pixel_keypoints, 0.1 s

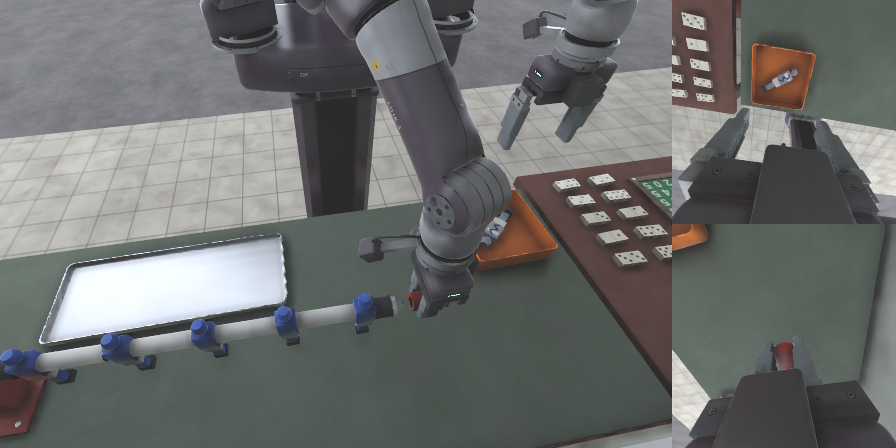R 133 114 499, 2 63 77, 16 76 -63, 27. L 327 -145 540, 2 63 78, -99 14 -9, 94. Base. Camera 1390, -2 -63 -78

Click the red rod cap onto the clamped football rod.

R595546494576603479581621512 L737256500 B500500500
